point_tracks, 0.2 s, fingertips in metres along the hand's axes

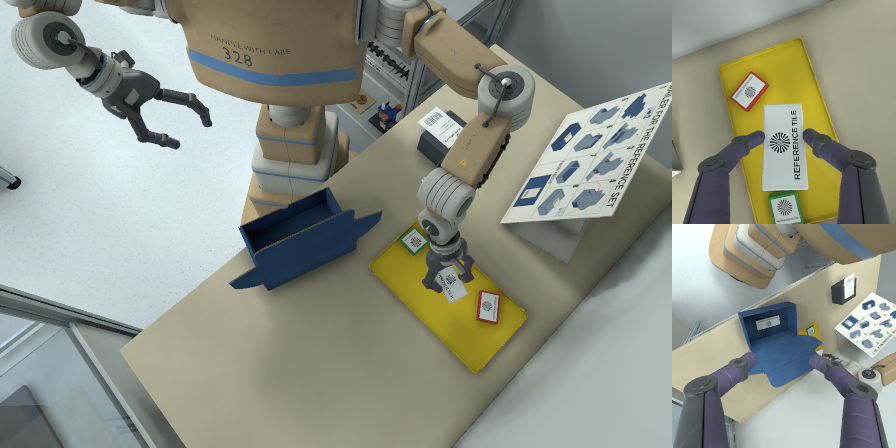R -259 -162 746, 50 33 80, 84 -43 -34, 60, tips 0 -39 146, 0 38 147. L 258 130 965, 26 62 74, -88 47 -8, 42, tips 0 29 146, 0 -29 146. Base. Camera 1860, -1 -37 -93
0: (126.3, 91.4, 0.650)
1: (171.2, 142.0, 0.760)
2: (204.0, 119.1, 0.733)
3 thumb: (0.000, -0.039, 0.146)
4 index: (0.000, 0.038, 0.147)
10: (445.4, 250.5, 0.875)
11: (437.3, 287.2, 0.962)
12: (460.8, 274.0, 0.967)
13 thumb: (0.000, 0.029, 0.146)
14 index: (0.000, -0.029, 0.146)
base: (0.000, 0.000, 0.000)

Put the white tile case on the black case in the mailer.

0: (126.0, 91.3, 0.650)
1: (171.0, 141.9, 0.760)
2: (203.7, 119.1, 0.733)
4 index: (0.000, 0.039, 0.147)
10: (431.7, 229.5, 0.883)
11: (425.2, 259.6, 0.982)
12: (443.6, 250.2, 0.983)
13 thumb: (0.000, 0.012, 0.141)
14 index: (0.000, -0.005, 0.139)
